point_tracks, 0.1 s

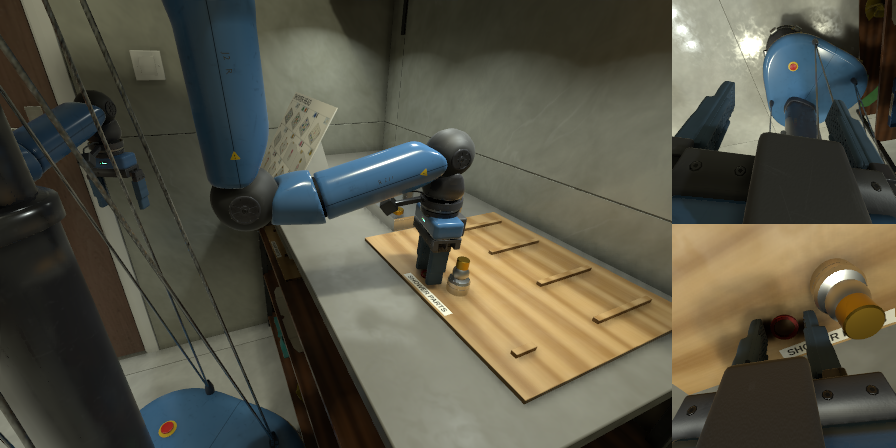R 175 87 616, -1 89 46, 13 46 -88, 39. L -531 -55 817, -1 89 45, 100 5 -7, 94. Base. Camera 377, 1 -89 -46
0: (437.9, 211.7, 0.560)
1: (422.2, 260.4, 0.642)
2: (434.0, 278.6, 0.590)
10: (108.5, 153.8, 0.762)
11: (144.7, 202.3, 0.813)
12: (101.4, 200.1, 0.821)
base: (0.000, 0.000, 0.000)

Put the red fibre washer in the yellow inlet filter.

0: (437.8, 211.6, 0.560)
1: (423.5, 262.4, 0.635)
2: (432.5, 276.3, 0.596)
